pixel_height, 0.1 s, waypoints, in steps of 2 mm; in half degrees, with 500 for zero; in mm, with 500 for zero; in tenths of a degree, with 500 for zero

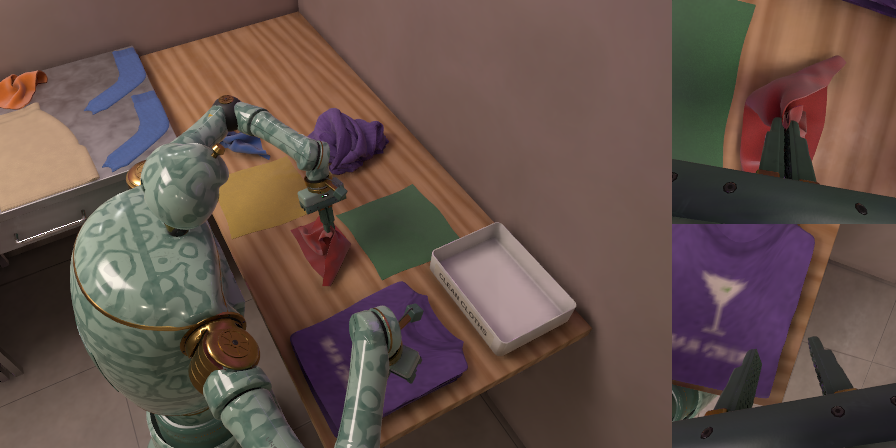R 87 998 462, 24 96 13, 83 -14 -54, 50. L -54 1083 903, 15 95 -27, -88 0 -47, 3. Base. Camera 1984, -3 77 64, 100 3 0

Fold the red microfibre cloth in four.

R397369493500500500500 L325222449491500495499 B500500500
